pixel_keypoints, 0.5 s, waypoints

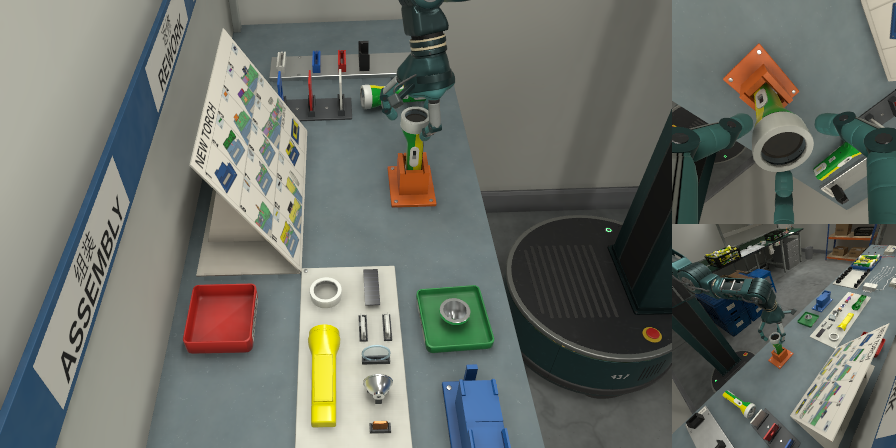R 149 -199 1167, -5 50 86, -34 -82 46, 67, tips 0 -41 153, 36 21 153, -36 21 152. Base. Camera 878, -3 -70 -72

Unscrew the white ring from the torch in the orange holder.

R570268507562362507594317494t500500500i501501500m500500500 B500500500
